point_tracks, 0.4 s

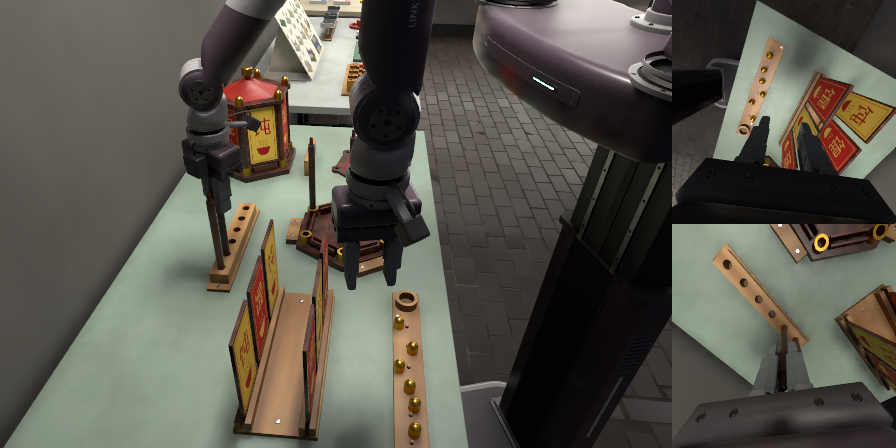R -213 -37 883, -2 81 59, 82 35 -45, 13. L 43 64 617, -2 81 59, -99 8 -14, 40. Base. Camera 646, 1 -81 -59
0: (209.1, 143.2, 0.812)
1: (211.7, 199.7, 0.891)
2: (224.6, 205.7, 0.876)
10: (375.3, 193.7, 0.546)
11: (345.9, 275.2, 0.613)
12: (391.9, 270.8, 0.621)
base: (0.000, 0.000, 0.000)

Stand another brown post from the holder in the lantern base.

0: (207.6, 136.3, 0.804)
1: (212.8, 195.0, 0.880)
2: (220.7, 198.7, 0.871)
10: (375.4, 193.6, 0.546)
11: (346.0, 275.2, 0.613)
12: (392.0, 270.8, 0.621)
